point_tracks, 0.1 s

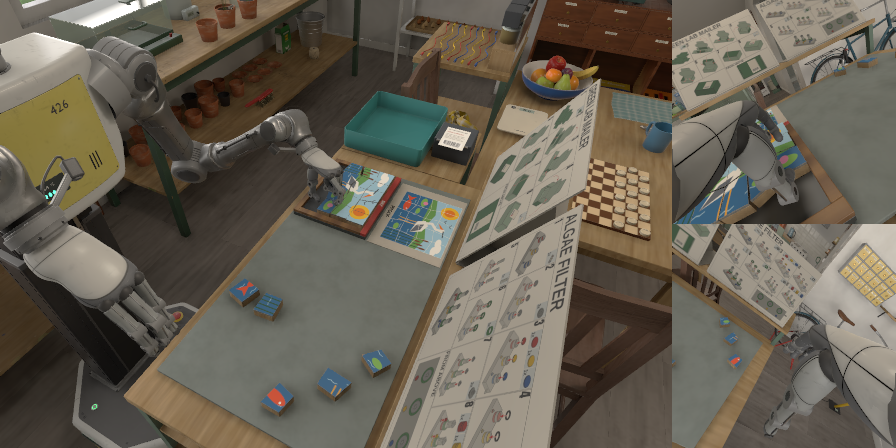R -275 121 573, -1 71 70, 89 33 -32, 104, tips 9 -10 133, 25 112 135, 7 113 135, -11 113 131. L -24 -58 1161, 9 90 43, -81 -18 56, 30, tips 14 -18 122, 17 -81 123, 7 -48 69, -11 -46 61. Base. Camera 835, 1 -71 -70
0: (97.4, 254.3, 0.489)
1: (99.0, 295.1, 0.593)
2: (166.4, 331.4, 0.554)
3: (0.009, -0.010, 0.133)
4: (0.025, 0.112, 0.135)
5: (0.007, 0.113, 0.135)
6: (-0.011, 0.113, 0.131)
10: (321.8, 159.5, 1.110)
11: (319.1, 200.3, 1.175)
12: (333.8, 203.1, 1.147)
13: (0.014, -0.018, 0.122)
14: (0.017, -0.081, 0.123)
15: (0.007, -0.048, 0.069)
16: (-0.011, -0.046, 0.061)
base: (0.000, 0.000, 0.000)

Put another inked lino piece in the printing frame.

0: (97.6, 254.5, 0.489)
1: (99.1, 295.2, 0.593)
2: (166.6, 331.5, 0.554)
10: (321.9, 157.3, 1.105)
11: (319.3, 198.4, 1.170)
12: (333.8, 201.2, 1.142)
13: (0.014, -0.019, 0.122)
14: (0.017, -0.081, 0.124)
15: (0.007, -0.048, 0.075)
16: (-0.011, -0.043, 0.069)
